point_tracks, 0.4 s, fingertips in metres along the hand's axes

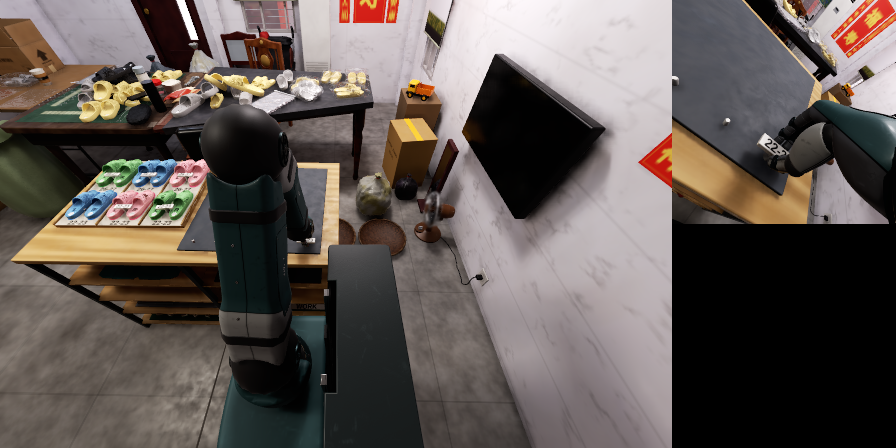R -109 54 870, 1 64 77, 5 -77 64, 18, tips 15 28 125, 21 60 126, 4 61 126. Base. Head -90 50. Camera 746, 0 -64 -77
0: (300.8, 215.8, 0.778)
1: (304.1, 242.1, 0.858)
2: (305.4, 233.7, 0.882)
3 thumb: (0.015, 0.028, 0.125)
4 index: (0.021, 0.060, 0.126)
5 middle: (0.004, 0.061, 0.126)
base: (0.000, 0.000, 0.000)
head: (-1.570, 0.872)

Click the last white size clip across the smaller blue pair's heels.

0: (298.9, 201.1, 0.761)
1: (302.8, 227.4, 0.847)
2: (303.5, 223.0, 0.860)
3 thumb: (0.017, 0.051, 0.117)
4 index: (0.020, 0.047, 0.121)
5 middle: (0.004, 0.057, 0.122)
